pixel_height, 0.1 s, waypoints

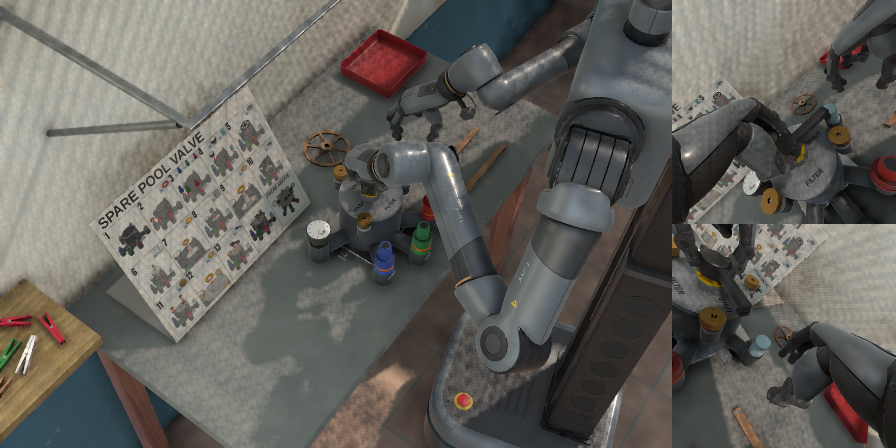R 171 1282 1180, 0 100 -1, -98 1 21, 50, tips 17 13 123, 27 80 125, 6 80 124, -13 40 66. L 74 1248 1022, 6 99 10, 63 5 -77, 24, tips 16 -26 123, 25 -68 124, 6 -64 124, -14 -43 57. Camera 1407, 0 80 59, 100 0 0

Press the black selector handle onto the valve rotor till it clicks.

R414133125500500500501t500499500i500501500m500500500r500500500 L370185146500500499485t506458480i498525490m500523487r500500500
